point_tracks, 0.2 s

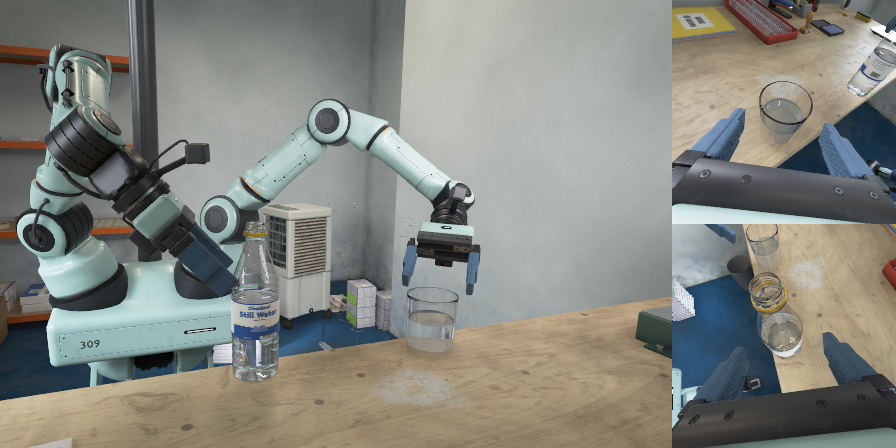R -150 63 603, 64 71 30, 27 15 -95, 94. L 170 94 766, -30 63 -72, -94 -9 31, 94. Camera 313, 3 -99 -16
0: (151.9, 204.8, 0.567)
1: (219.2, 260.9, 0.657)
2: (222.4, 282.7, 0.548)
10: (445.8, 232.8, 0.852)
11: (402.8, 274.6, 0.784)
12: (472.0, 283.6, 0.748)

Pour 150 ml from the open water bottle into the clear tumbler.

0: (129.8, 169.6, 0.553)
1: (201.5, 231.8, 0.643)
2: (201.3, 248.4, 0.535)
10: (448.4, 211.7, 0.875)
11: (406.8, 250.4, 0.807)
12: (474.0, 258.2, 0.771)
